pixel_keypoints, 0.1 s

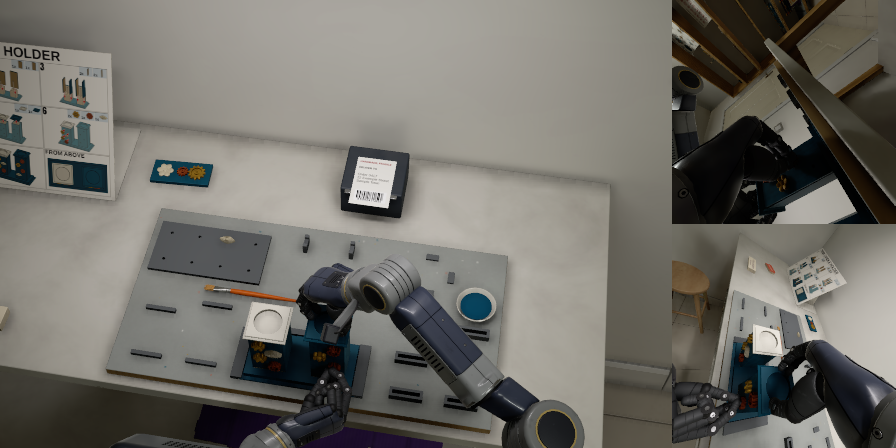R -15 157 1656, 2 58 81, -76 -52 39, 42, tips 15 18 124, 24 75 125, 7 75 125, -10 40 66, -21 39 59. L -9 256 1707, 18 -80 57, -98 -13 12, 0, tips 14 -42 125, 24 -48 125, 5 -49 124, -10 -42 56, -22 -42 51. Base. Camera 1621, -2 -58 -81

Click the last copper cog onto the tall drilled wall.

R489588505506664504476630505t504497501i500500500m500501501r500500500l500500500 L480825500488726500499728500t502483493i498505498m500503498r500500500l500500500 B500500500
